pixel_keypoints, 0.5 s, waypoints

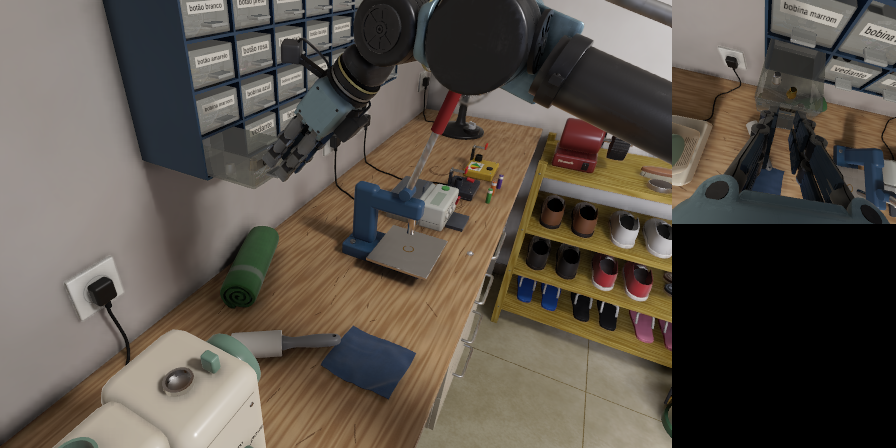R -74 -100 634, -57 46 68, 50 -47 73, 22. Camera 646, 2 -84 -54

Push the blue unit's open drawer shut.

R450310551
